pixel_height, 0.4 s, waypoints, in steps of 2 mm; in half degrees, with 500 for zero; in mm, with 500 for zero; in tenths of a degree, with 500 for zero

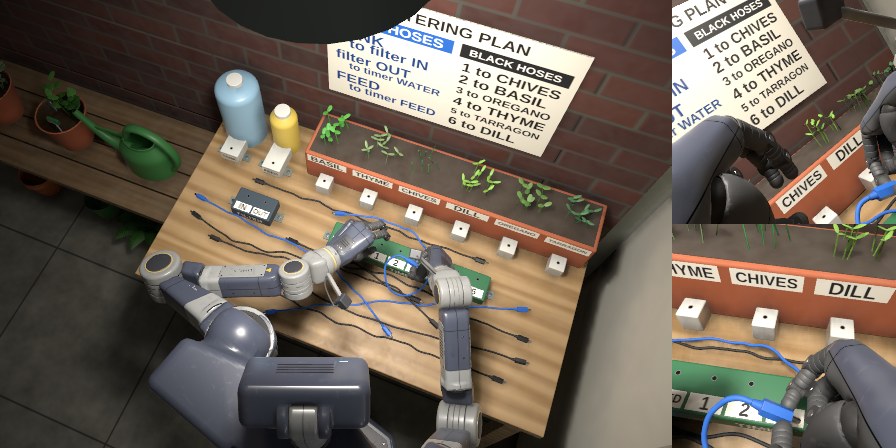R 166 1403 539, -51 85 14, 52 18 84, 2, tips 17 34 106, 18 57 108, 7 45 63, -10 42 56, -22 41 51. L 76 1313 565, 51 78 35, -57 62 -55, 28, tips 15 -25 124, 24 -68 125, 6 -69 125, -10 -41 66, -22 -39 59. Base. Camera 2372, -1 91 42, 100 2 0

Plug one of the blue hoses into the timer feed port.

R413266484500500500498t501507497i501494497m500500501r500500500l501499501 L403260505498499502501t500499500i500500500m500500500r500500500l501500499 B500500500
